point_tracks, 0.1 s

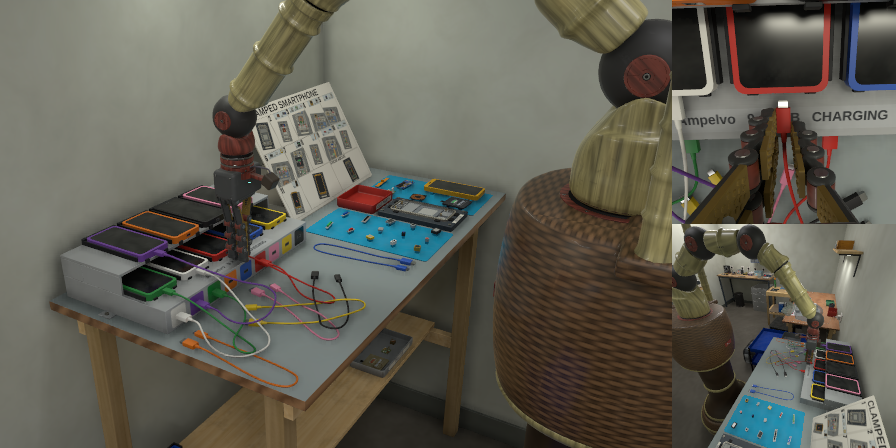R -192 51 1344, -1 91 41, 49 -35 80, 11. Base. Camera 662, 1 -91 -40
0: (237.8, 193.4, 1.295)
1: (236.0, 251.1, 1.331)
2: (245.2, 245.3, 1.356)
base: (0.000, 0.000, 0.000)

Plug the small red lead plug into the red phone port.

0: (237.1, 193.6, 1.296)
1: (237.0, 250.3, 1.337)
2: (243.0, 246.5, 1.353)
